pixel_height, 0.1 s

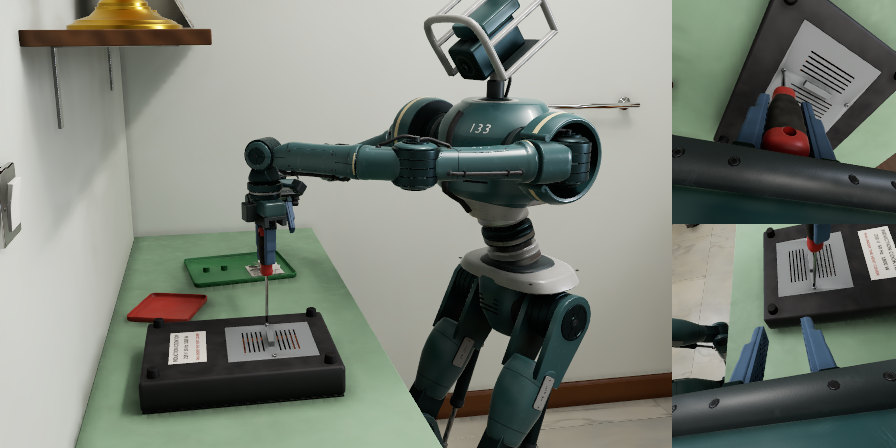R -125 429 1651, 20 64 -74, -96 -2 -28, 36. L -144 445 1480, -1 100 -1, 45 0 -89, 31. Base. Camera 659, 0 25 97, 100 1 0

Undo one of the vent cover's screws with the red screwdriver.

L265258207500500500469
